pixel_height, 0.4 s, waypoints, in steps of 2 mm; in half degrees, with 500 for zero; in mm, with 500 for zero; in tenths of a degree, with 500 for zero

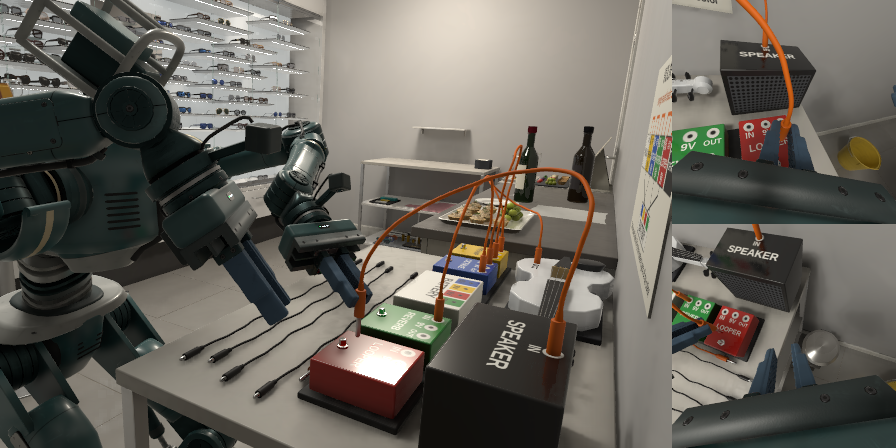R -51 174 425, 58 82 1, 3 -1 -100, 21. L 37 223 584, 51 50 -70, -81 -1 -59, 12. Base. Camera 1179, 1 22 98, 100 -4 0

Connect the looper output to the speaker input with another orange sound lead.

R244306500501494505500 L354296477500500500488 B500500500
